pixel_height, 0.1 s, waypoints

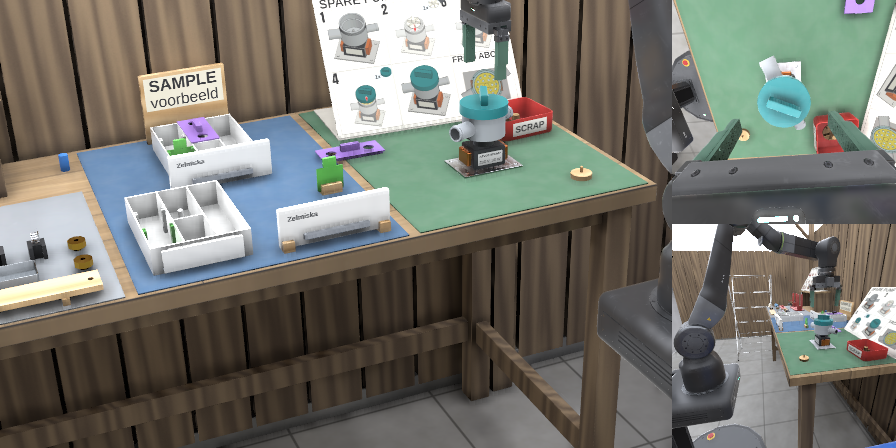R 244 647 1964, 0 100 0, -37 0 93, 110. Base. Camera 850, -2 44 90, 100 5 0

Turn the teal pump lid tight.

R483061208500500500500 B500500500
